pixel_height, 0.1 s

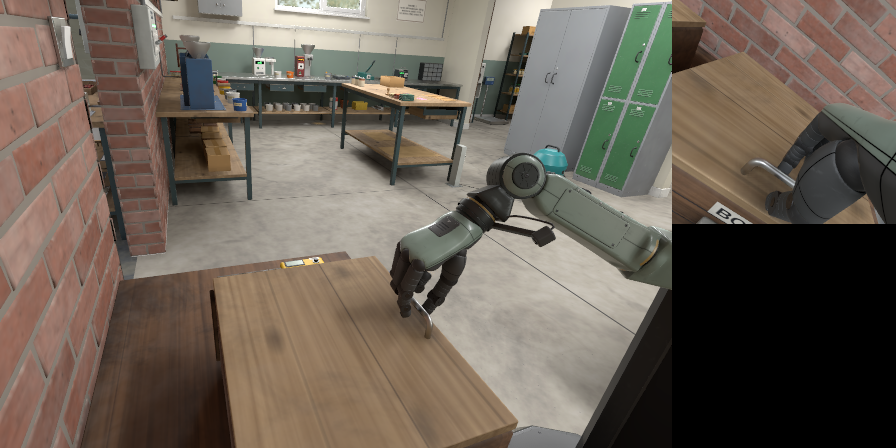R 161 387 505, -12 99 -4, -93 -13 -34, 11, tips 19 35 149, 20 77 150, 8 53 89, -14 49 79. Camera 568, 3 43 90, 100 -6 0

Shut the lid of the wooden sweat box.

R421292208500500500501t500499500i500501500m500500500r500500500
